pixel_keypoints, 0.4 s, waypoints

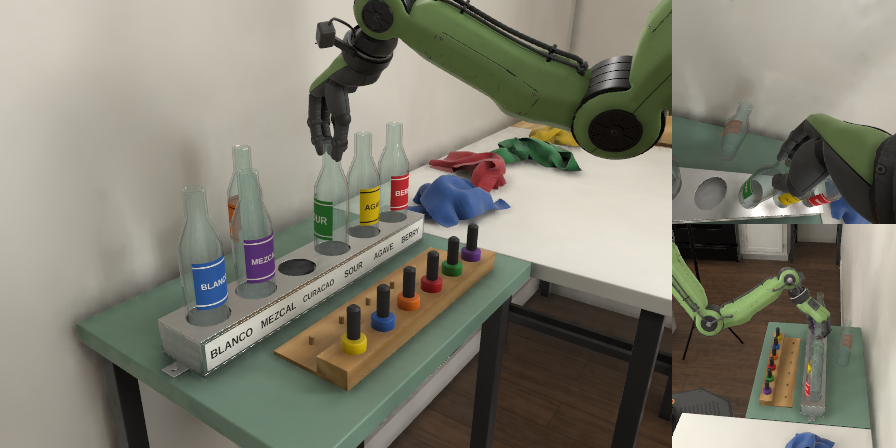R -8 -107 812, -3 93 36, -48 -33 81, 19, tips 15 29 124, 21 63 125, 5 63 125, -12 58 121. Base. Camera 1237, -1 -92 -38

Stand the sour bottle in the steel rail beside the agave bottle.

R481264475499391510486387488t501516496i499492498m500492497r500500500 B500500500
